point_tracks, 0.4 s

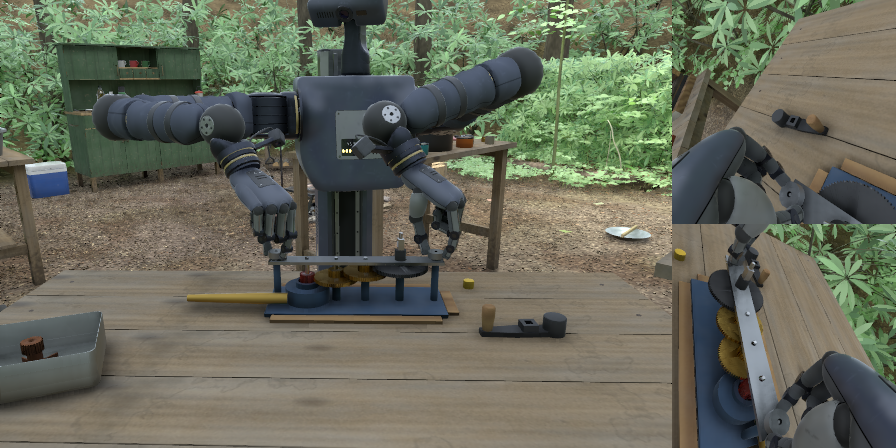R -97 43 825, 1 96 27, 74 18 -65, 10, tips 13 28 124, 15 63 125, 7 45 63, -10 42 56, -22 42 51. L 161 40 818, 2 96 28, -83 -14 54, 10, tips 15 -31 124, 15 -66 125, 6 -45 63, -10 -42 57, -22 -41 51. Base. Camera 360, -1 -96 -27
0: (272.2, 176.6, 0.792)
1: (269.4, 247.2, 0.835)
2: (281.6, 251.1, 0.815)
3: (0.013, 0.028, 0.124)
4: (0.015, 0.063, 0.125)
5: (0.007, 0.045, 0.063)
6: (-0.010, 0.042, 0.056)
7: (-0.022, 0.042, 0.051)
10: (437.4, 174.7, 0.784)
11: (426.0, 246.3, 0.826)
12: (443.1, 249.4, 0.810)
13: (0.015, -0.031, 0.124)
14: (0.015, -0.066, 0.125)
15: (0.006, -0.045, 0.063)
16: (-0.010, -0.042, 0.057)
17: (-0.022, -0.041, 0.051)
base: (0.000, 0.000, 0.000)

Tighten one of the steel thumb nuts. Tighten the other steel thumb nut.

0: (272.2, 176.1, 0.791)
1: (273.2, 247.0, 0.833)
2: (277.9, 250.4, 0.816)
3: (0.018, 0.044, 0.120)
4: (0.017, 0.050, 0.121)
5: (0.007, 0.044, 0.063)
6: (-0.010, 0.043, 0.056)
7: (-0.021, 0.041, 0.051)
10: (438.1, 174.2, 0.783)
11: (429.7, 246.0, 0.824)
12: (439.3, 249.1, 0.809)
13: (0.016, -0.046, 0.119)
14: (0.018, -0.050, 0.120)
15: (0.006, -0.044, 0.063)
16: (-0.010, -0.043, 0.056)
17: (-0.021, -0.042, 0.051)
